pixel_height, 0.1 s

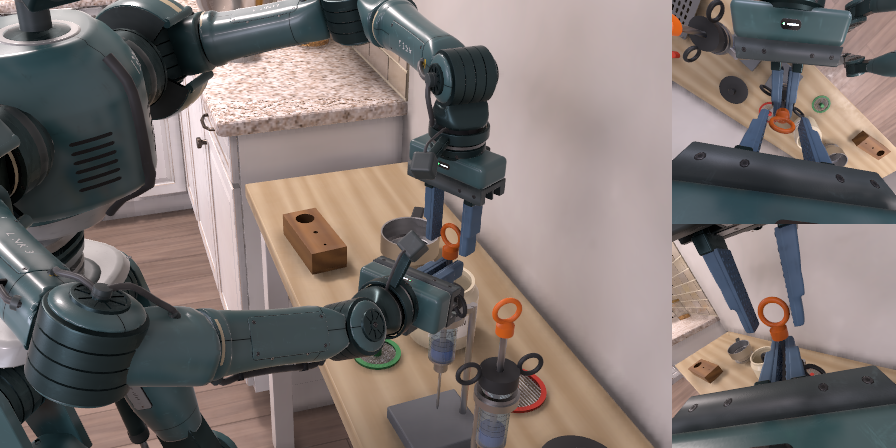R 141 568 860, 61 14 78, 79 0 -62, 7. L 140 523 862, 0 100 0, -69 0 72, 43. Base. Camera 847, 0 51 86, 100 0 0

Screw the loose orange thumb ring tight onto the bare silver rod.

R448268278500500500493 L449235324500445500500 B500500500
